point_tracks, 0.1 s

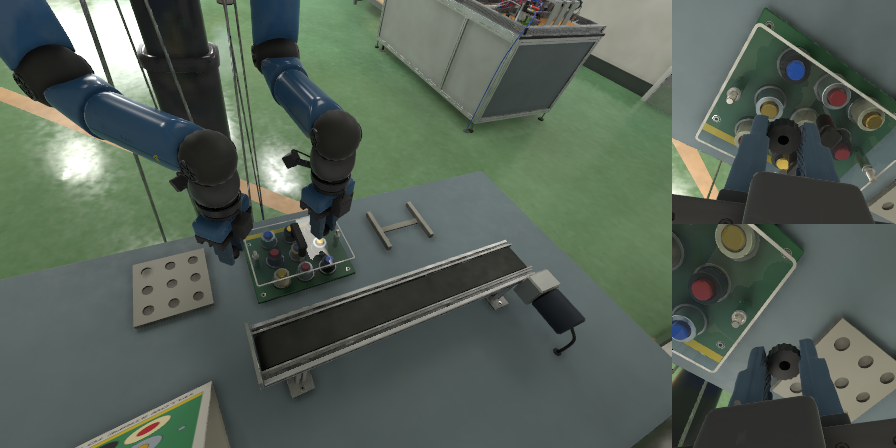R -201 53 586, -12 64 76, -32 70 -64, 26. L -27 7 636, -12 64 76, -70 49 -53, 26. Base. Camera 614, 12 -64 -76
0: (220.5, 208.0, 0.495)
1: (237.0, 241.4, 0.601)
2: (224.2, 259.5, 0.571)
10: (328.3, 184.1, 0.545)
11: (314.2, 231.9, 0.624)
12: (330.1, 220.9, 0.649)
base: (0.000, 0.000, 0.000)

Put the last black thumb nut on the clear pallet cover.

0: (239.5, 195.2, 0.506)
1: (248.7, 234.6, 0.604)
2: (244.7, 242.4, 0.591)
10: (342.4, 174.8, 0.566)
11: (332.1, 219.2, 0.652)
12: (338.2, 214.4, 0.663)
